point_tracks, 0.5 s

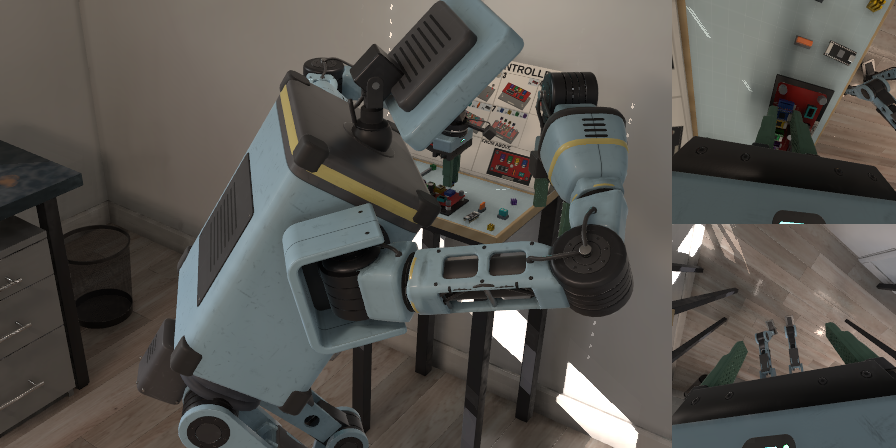R 353 -13 1381, 0 88 48, 12 48 -87, 110. L 273 -107 2020, 1 88 48, -57 40 -72, 20. Base. Camera 1757, 0 -88 -48
0: (560.7, 147.6, 1.323)
1: (538.2, 197.3, 1.437)
2: (565.8, 234.8, 1.324)
10: (452.6, 131.4, 1.962)
11: (445.5, 181.2, 2.005)
12: (453.5, 175.2, 2.034)
base: (0.000, 0.000, 0.000)

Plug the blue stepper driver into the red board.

0: (560.5, 147.5, 1.323)
1: (538.1, 197.2, 1.438)
2: (565.6, 234.7, 1.324)
10: (452.8, 134.6, 1.963)
11: (446.4, 183.6, 2.010)
12: (453.3, 179.0, 2.032)
